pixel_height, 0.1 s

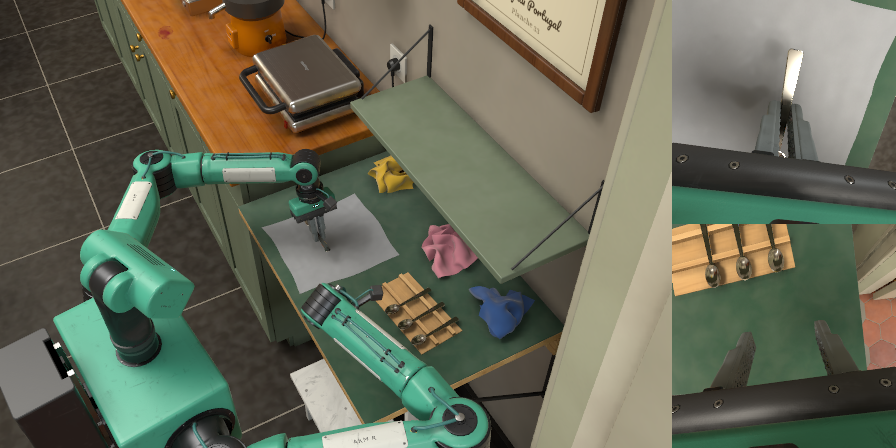R 7 1375 966, 44 87 25, 49 0 -87, 60. L -120 1455 1347, 9 98 -19, -90 0 -44, 9. Base. Camera 1504, -4 72 69, 100 5 0

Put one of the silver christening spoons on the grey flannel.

R371336129 L318236041500501500491
